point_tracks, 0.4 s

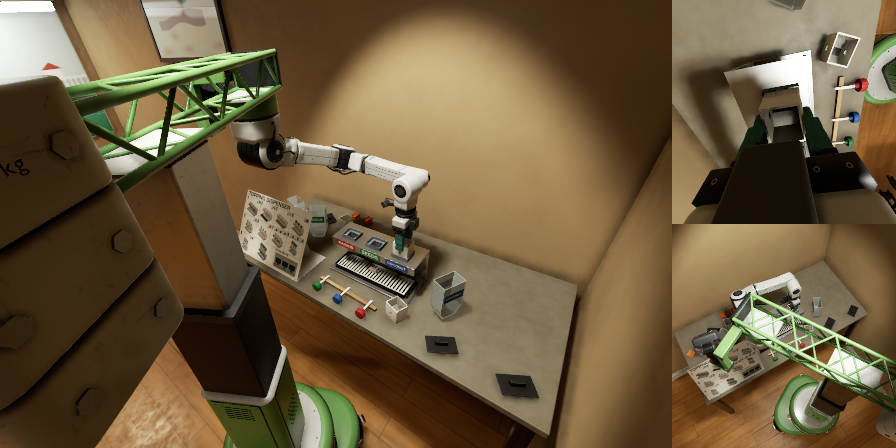R 244 69 1081, 8 83 55, -62 47 -63, 50. Base. Camera 890, -8 -83 -55
0: (404.1, 213.8, 1.016)
1: (407.1, 237.1, 1.104)
2: (397.8, 247.1, 1.059)
base: (0.000, 0.000, 0.000)

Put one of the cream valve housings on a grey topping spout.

0: (404.1, 214.0, 1.017)
1: (408.4, 235.9, 1.111)
2: (396.4, 248.9, 1.054)
base: (0.000, 0.000, 0.001)
